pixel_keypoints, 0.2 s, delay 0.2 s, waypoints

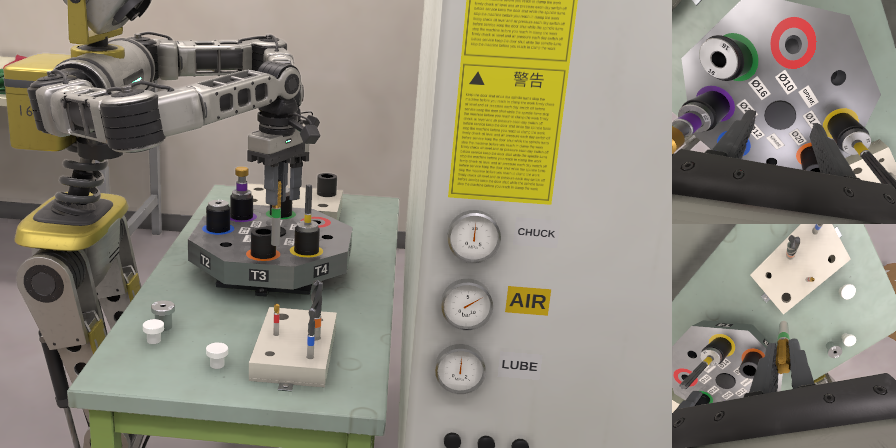R -108 -50 1524, -5 93 35, -52 28 -80, 14. L -110 -75 1819, -4 93 35, 60 31 -74, 68. Base. Camera 767, 5 -93 -36

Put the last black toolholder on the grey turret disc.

R442343531444436526438439534 L457357527466445528445428527 B500500500
